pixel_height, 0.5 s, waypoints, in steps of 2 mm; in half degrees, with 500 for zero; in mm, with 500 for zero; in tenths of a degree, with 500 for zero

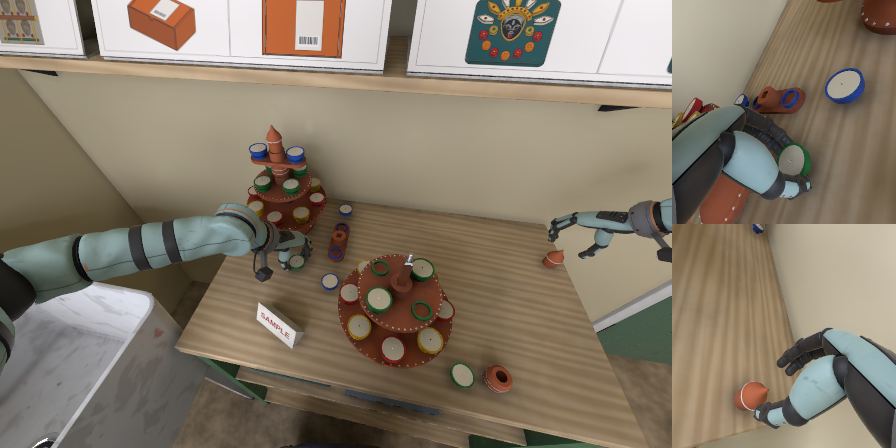R 498 452 343, 0 100 0, -60 0 80, 45, tips 12 10 105, 18 68 106, 3 68 105. L -98 506 343, 0 100 0, -74 0 -67, 34, tips 12 -15 105, 18 -62 106, 3 -61 105. Base. Camera 1288, -1 74 67, 100 1 0

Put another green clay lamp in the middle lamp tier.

R568244418500500500501t500499500i500501500m500501501 L296256400500500500483t501488498i500509498m500503498 B501500501
